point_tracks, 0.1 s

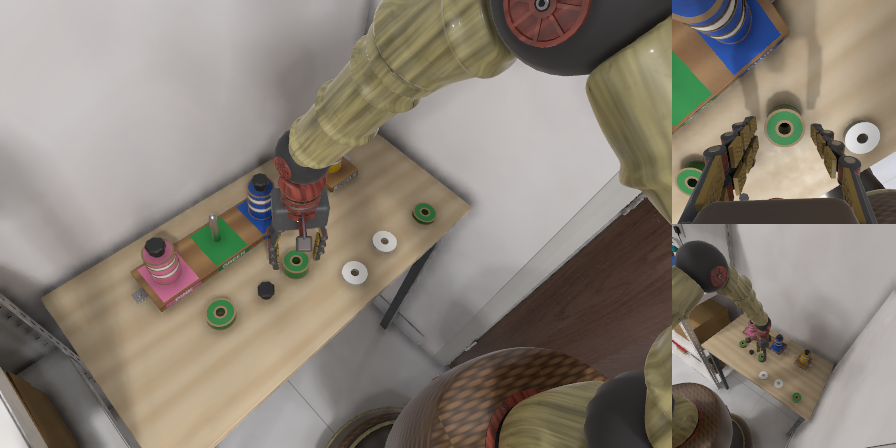R -77 57 845, -11 56 82, 98 -7 18, 68. Base. Camera 793, 12 -55 -82
0: (298.0, 217.4, 0.746)
1: (272.7, 254.5, 0.837)
2: (317.7, 250.7, 0.853)
base: (0.000, 0.000, 0.000)

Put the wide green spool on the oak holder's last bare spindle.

0: (297.9, 222.7, 0.760)
1: (273.1, 258.5, 0.851)
2: (317.3, 254.8, 0.867)
